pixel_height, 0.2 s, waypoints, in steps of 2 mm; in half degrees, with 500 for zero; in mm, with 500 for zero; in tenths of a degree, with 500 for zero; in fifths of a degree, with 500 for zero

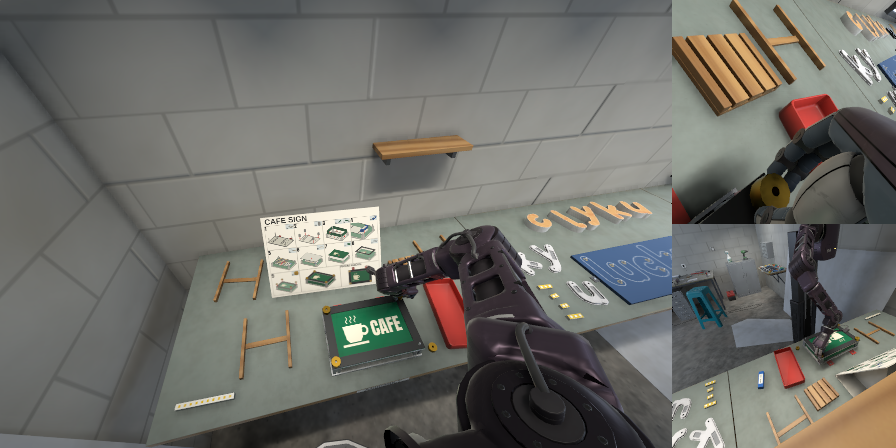R 213 710 427, 0 100 -1, 85 1 53, 19, tips 13 24 104, 20 56 105, 5 54 106, -8 35 48, -18 34 43. Base. Head -28 42. Camera 1607, 0 67 74, 100 0 0

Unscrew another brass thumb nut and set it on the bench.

R398294448501443500485t502513497i499493498m500491497r500501499l500500500
